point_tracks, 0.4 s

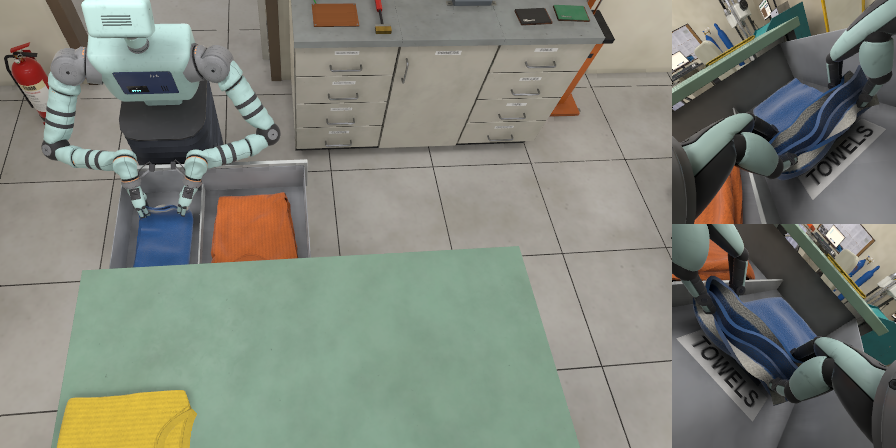R -696 -49 1797, 0 46 89, 20 87 -45, 6, tips 15 33 104, 19 52 105, 4 51 104. L -571 -56 1808, -37 45 81, 5 -86 50, 4, tips 15 -36 103, 17 -52 105, 4 -52 105. Base. Camera 2289, 6 -49 -87
0: (134.1, 193.1, 1.690)
1: (146.0, 206.7, 1.803)
2: (146.2, 212.8, 1.791)
3: (0.015, 0.033, 0.104)
4: (0.019, 0.052, 0.105)
5: (0.004, 0.051, 0.104)
10: (184.7, 191.7, 1.711)
11: (181.6, 205.3, 1.814)
12: (180.3, 210.7, 1.802)
13: (0.015, -0.036, 0.103)
14: (0.017, -0.052, 0.105)
15: (0.004, -0.052, 0.105)
base: (0.000, 0.000, 0.000)

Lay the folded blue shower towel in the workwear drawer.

0: (136.5, 193.3, 1.715)
1: (147.9, 205.6, 1.829)
2: (148.2, 210.4, 1.821)
3: (0.018, 0.067, 0.082)
4: (0.016, 0.028, 0.093)
5: (0.004, 0.040, 0.099)
10: (185.7, 191.8, 1.735)
11: (183.0, 204.2, 1.840)
12: (181.8, 208.8, 1.831)
13: (0.018, -0.066, 0.084)
14: (0.017, -0.029, 0.094)
15: (0.004, -0.040, 0.099)
